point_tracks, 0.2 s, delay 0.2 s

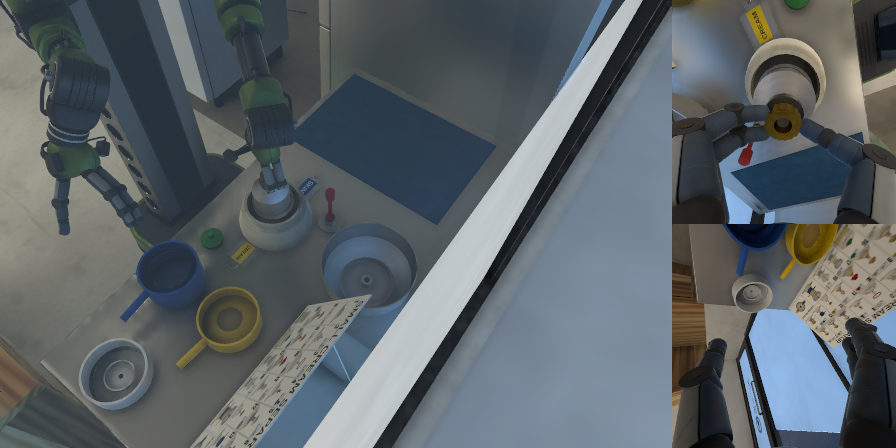R -415 -3 881, 22 92 33, 95 -12 -30, 126, tips 0 -75 146, 12 74 147, -12 74 147. L -147 -102 1117, -1 55 84, -40 -77 50, 27, tips 0 23 129, 12 -22 130, -12 -21 129. Base. Camera 1844, 1 -53 -85
0: (69.1, 154.5, 0.841)
1: (63.1, 226.2, 0.902)
2: (131.1, 215.7, 0.859)
3: (0.000, -0.075, 0.146)
4: (0.012, 0.074, 0.147)
5: (-0.012, 0.074, 0.147)
10: (262.4, 139.4, 1.017)
11: (264.7, 169.1, 1.129)
12: (271.9, 184.5, 1.105)
13: (0.000, 0.023, 0.129)
14: (0.012, -0.022, 0.130)
15: (-0.012, -0.021, 0.129)
base: (0.000, 0.000, 0.000)

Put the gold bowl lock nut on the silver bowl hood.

0: (69.1, 154.8, 0.841)
1: (63.1, 226.4, 0.902)
2: (131.1, 215.9, 0.859)
10: (262.5, 139.8, 1.018)
11: (273.3, 172.1, 1.125)
12: (263.4, 181.0, 1.112)
13: (0.000, 0.016, 0.128)
14: (0.012, -0.016, 0.128)
15: (-0.012, -0.017, 0.128)
